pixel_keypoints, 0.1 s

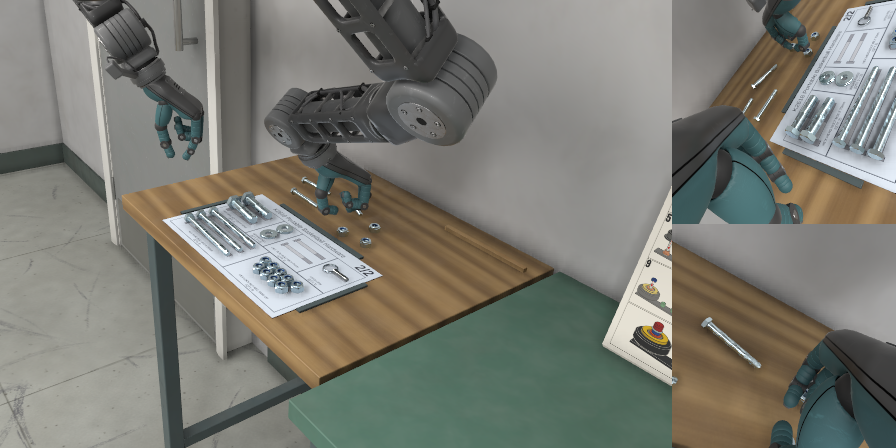R 11 -15 1202, -6 89 46, 91 -14 38, 6, tips 18 32 107, 18 62 108, 7 44 74, -10 41 66. L -290 -133 1242, -15 88 45, -99 -10 -13, 4, tips 15 -33 124, 16 -61 126, 6 -44 74, -10 -40 66. Base. Camera 568, 5 -89 -46

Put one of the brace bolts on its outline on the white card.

R509377537498469536513466536t500500499i500500500m500500500r500500500 L346297500336390500350392500t500500500i500501500m500500500r500499499 B500500500
